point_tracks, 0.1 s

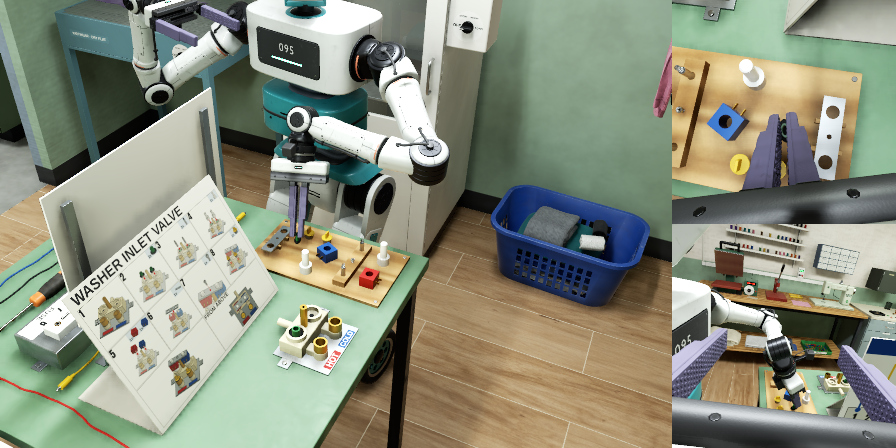R -284 -447 1564, 80 44 -40, -58 45 -68, 128. L -91 17 1567, -6 98 18, -99 -9 12, 7. Base. Camera 992, 0 -81 -59
0: (176.6, 14.8, 1.612)
1: (234.9, 23.2, 1.614)
2: (190.0, 39.6, 1.514)
10: (298.7, 179.3, 1.546)
11: (290.2, 230.0, 1.569)
12: (301.7, 231.0, 1.565)
base: (0.000, 0.000, 0.000)

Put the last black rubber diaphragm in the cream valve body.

0: (176.6, 14.7, 1.613)
1: (234.9, 23.2, 1.614)
2: (189.9, 39.5, 1.515)
10: (298.5, 167.1, 1.520)
11: (290.5, 218.8, 1.543)
12: (301.1, 219.7, 1.540)
